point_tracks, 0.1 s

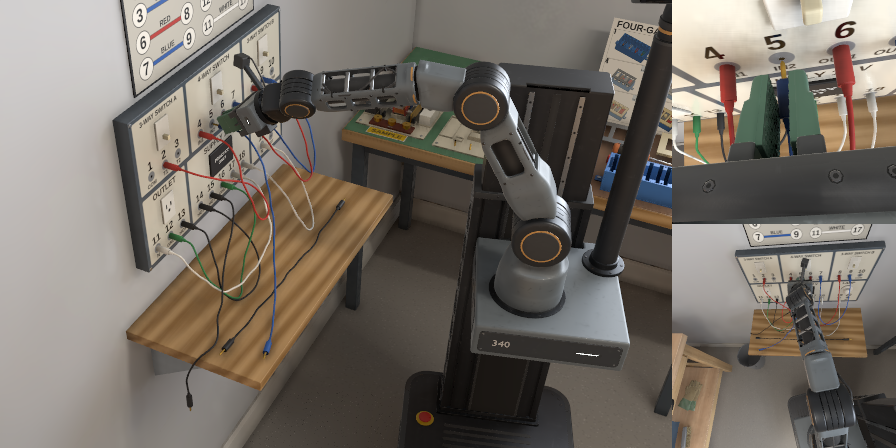R -215 -206 1674, -78 19 60, 42 -55 72, 11. Base. Camera 1213, 3 -79 -62
0: (271.5, 103.8, 1.602)
1: (224.0, 124.1, 1.663)
2: (231.9, 116.9, 1.685)
base: (0.000, 0.000, 0.000)

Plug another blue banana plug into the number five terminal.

0: (268.5, 102.9, 1.604)
1: (222.5, 121.9, 1.668)
2: (227.6, 117.2, 1.683)
